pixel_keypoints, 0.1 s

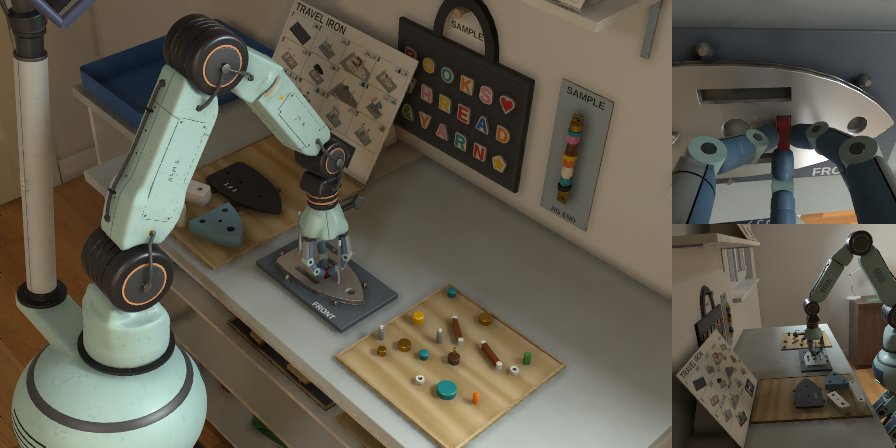R -20 87 1849, 3 85 53, 21 51 -83, 8, tips 0 -13 147, 11 5 146, -10 5 146. Base. Camera 1261, 0 -78 -62

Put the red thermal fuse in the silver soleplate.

R487486500487560498490568501t500501499i499499499m500500500
